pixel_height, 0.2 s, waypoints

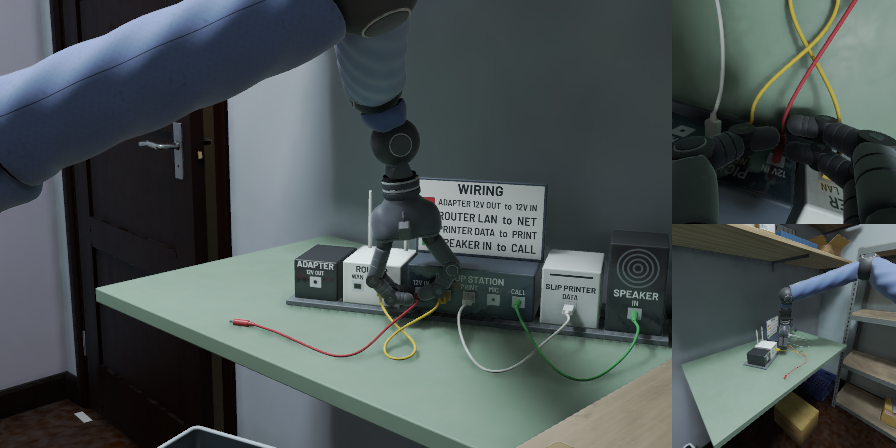R 129 433 1340, 14 99 4, -98 14 15, 6, tips 0 -16 158, 15 12 159, -15 12 159. Base. Camera 474, 0 22 98, 100 0 0

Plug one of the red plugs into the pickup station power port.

R414297046500500500523t500489502i500511501m500515502 B500500500
